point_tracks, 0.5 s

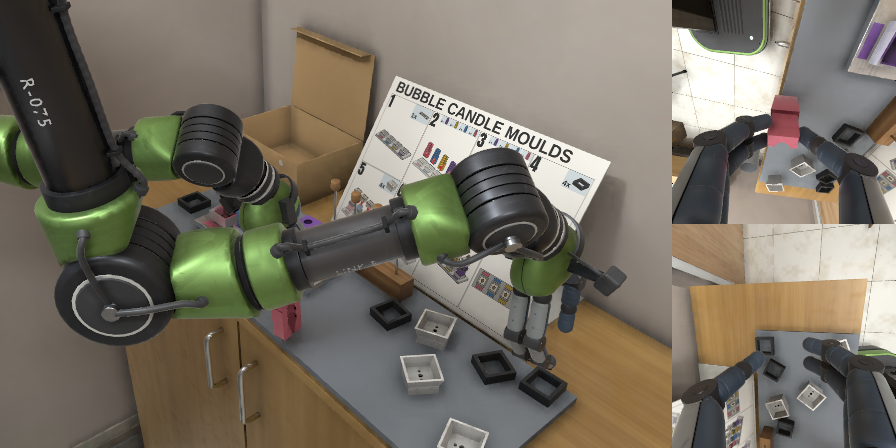R 243 127 749, 23 82 52, -68 52 -52, 41, tips 0 -30 145, 12 29 147, -12 28 146. L -70 83 910, 14 90 41, 65 -40 65, 26, tips 0 22 144, 12 -21 146, -12 -21 146. Base. Camera 678, 3 -84 -54
0: (544.0, 250.8, 0.687)
1: (564.7, 320.0, 0.765)
2: (537.1, 352.9, 0.733)
3: (0.000, -0.030, 0.145)
4: (0.012, 0.029, 0.147)
5: (-0.012, 0.028, 0.146)
10: (267.9, 203.5, 0.861)
11: (295.5, 276.3, 0.925)
12: (272.0, 291.5, 0.895)
13: (0.000, 0.022, 0.144)
14: (0.012, -0.021, 0.146)
15: (-0.012, -0.021, 0.146)
base: (0.000, 0.000, 0.000)

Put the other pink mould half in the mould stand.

0: (544.8, 251.2, 0.687)
1: (565.4, 320.4, 0.765)
2: (537.8, 353.3, 0.733)
3: (0.000, -0.029, 0.145)
4: (0.012, 0.028, 0.146)
10: (208.3, 150.0, 0.956)
11: (231.3, 213.1, 1.034)
12: (230.4, 224.0, 1.009)
13: (0.000, 0.010, 0.140)
14: (0.012, -0.010, 0.142)
15: (-0.012, -0.011, 0.143)
